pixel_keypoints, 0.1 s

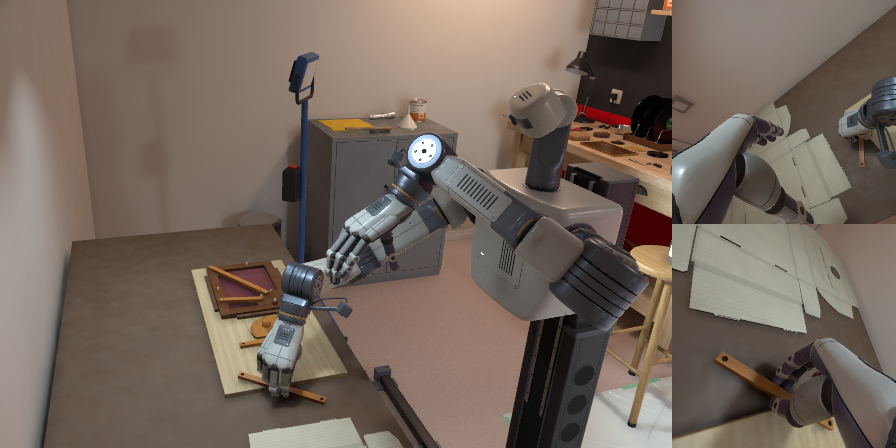R -108 337 1217, -11 87 48, -31 44 -85, 11, tips 15 32 125, 24 58 126, 6 58 126, -10 41 66, -22 39 59. L 48 77 1021, -4 92 38, 94 -9 33, 96, tips 15 12 123, 21 -106 124, 4 -106 125, -13 -107 122, -28 -104 102. Base. Camera 1651, 4 -92 -38

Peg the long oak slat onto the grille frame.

R451674500449736496446745504t500502499i499499499m500498499r500500500l500500499 L531468500 B500500500
